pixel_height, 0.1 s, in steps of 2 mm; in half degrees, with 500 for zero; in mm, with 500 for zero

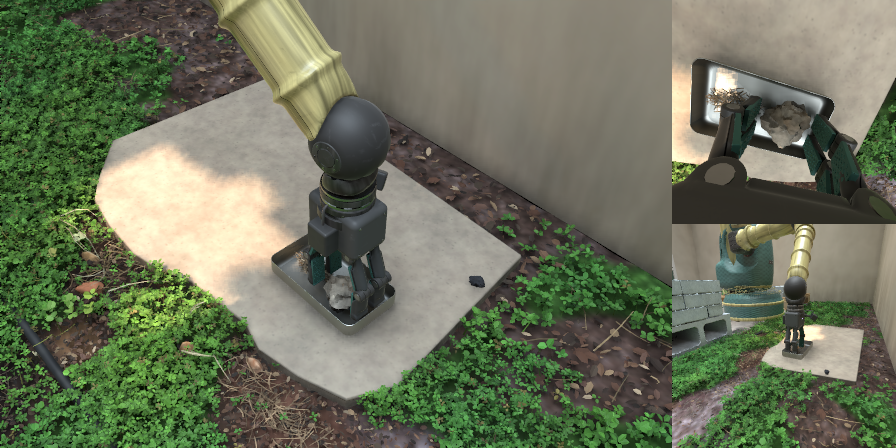R 19 668 584, 0 100 0, 68 0 -73, 67. Camera 721, 1 69 72, 100 -1 0

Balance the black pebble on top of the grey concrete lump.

R346273035500498500500
